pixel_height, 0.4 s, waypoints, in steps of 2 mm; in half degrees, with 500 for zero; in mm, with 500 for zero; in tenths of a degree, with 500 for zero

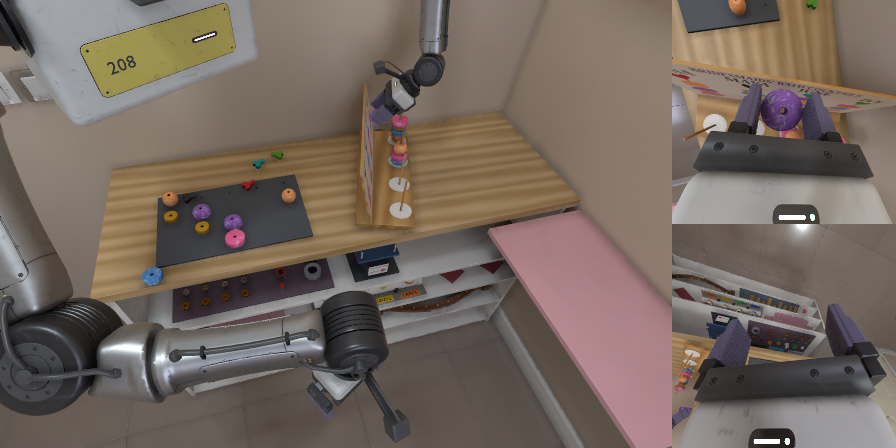R 26 598 195, 0 100 0, -73 0 -69, 94. L 124 598 916, -67 74 5, 7 0 100, 51. Base. Camera 1679, 1 76 65, 100 -1 0

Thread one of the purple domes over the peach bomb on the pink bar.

R347380541 L400117516500500500497 B500500500
